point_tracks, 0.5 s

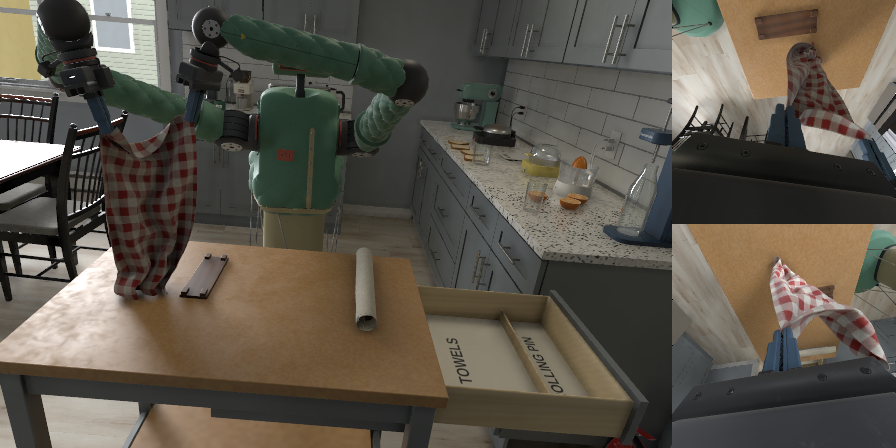R -480 -202 941, 19 90 38, -4 -38 92, 2. L -351 -260 1088, -34 88 34, -33 22 -92, 2. Base. Camera 1473, 8 -92 -37
0: (82.0, 66.9, 0.895)
1: (103.0, 127.4, 0.931)
2: (107.5, 125.5, 0.951)
10: (202.0, 66.1, 1.048)
11: (187.1, 115.5, 1.078)
12: (192.8, 115.5, 1.098)
base: (0.000, 0.000, 0.000)

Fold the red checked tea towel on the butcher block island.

0: (82.8, 17.3, 0.831)
1: (112.6, 82.1, 0.866)
2: (116.5, 81.4, 0.884)
10: (236.1, 24.3, 0.948)
11: (212.4, 77.1, 0.977)
12: (217.2, 77.8, 0.996)
